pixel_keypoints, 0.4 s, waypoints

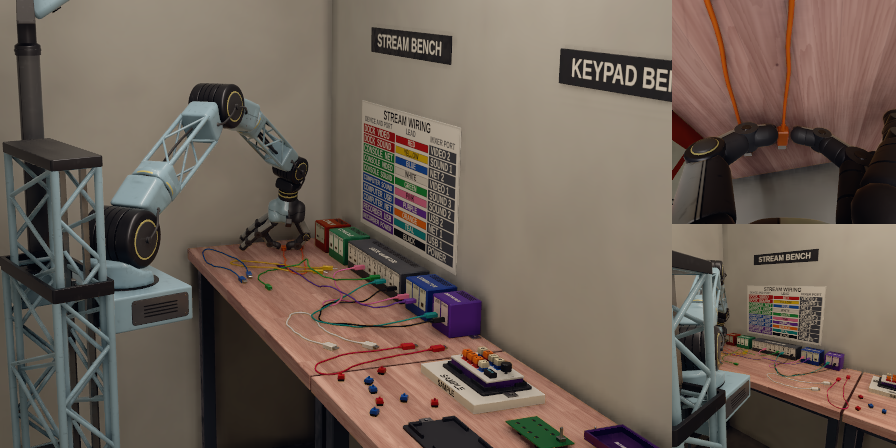R -163 73 3247, -10 88 47, -99 -6 -9, 15, tips 0 -20 158, 30 124 157, 0 18 160, -30 125 157. Base. Camera 818, 1 -97 -23

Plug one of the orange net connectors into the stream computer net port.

R450483500450534500443533500t500503499i500500501m500492498r500499501 B500500500
